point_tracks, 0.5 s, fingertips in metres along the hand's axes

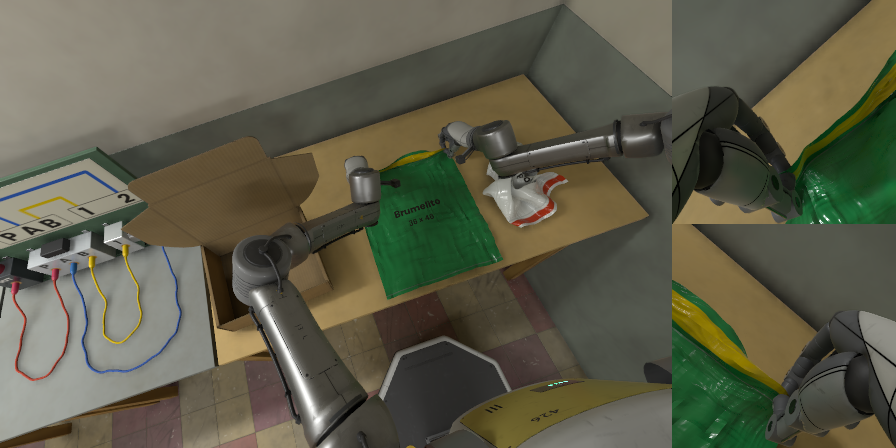R 359 -239 987, 8 30 95, -42 -85 30, 0, tips 19 48 121, 19 60 124, 7 48 68, -11 46 61. L 78 -141 981, 6 30 95, 20 93 -30, 0, tips 19 -48 122, 20 -59 123, 7 -47 69, -10 -45 61. Base. Camera 1693, -12 -41 -90
0: (456.2, 127.7, 0.873)
1: (446.6, 152.2, 0.984)
2: (443.4, 147.4, 0.990)
3 thumb: (0.019, 0.048, 0.121)
4 index: (0.019, 0.060, 0.124)
5 middle: (0.007, 0.048, 0.068)
6 ring: (-0.011, 0.046, 0.061)
10: (359.8, 161.3, 0.866)
11: (359.8, 182.3, 0.978)
12: (358.3, 176.8, 0.984)
13 thumb: (0.019, -0.048, 0.122)
14 index: (0.020, -0.059, 0.123)
15 middle: (0.007, -0.047, 0.069)
16 ring: (-0.010, -0.045, 0.061)
base: (0.000, 0.000, 0.000)

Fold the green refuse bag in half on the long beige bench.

0: (484.6, 142.4, 0.771)
1: (462.9, 157.4, 0.891)
2: (460.0, 151.1, 0.891)
3 thumb: (0.023, 0.077, 0.104)
4 index: (0.026, 0.031, 0.102)
6 ring: (-0.011, 0.046, 0.060)
10: (366.8, 183.0, 0.765)
11: (364.8, 191.3, 0.885)
12: (363.4, 184.5, 0.885)
13 thumb: (0.023, -0.078, 0.104)
14 index: (0.025, -0.033, 0.104)
15 middle: (0.007, -0.049, 0.067)
16 ring: (-0.011, -0.046, 0.060)
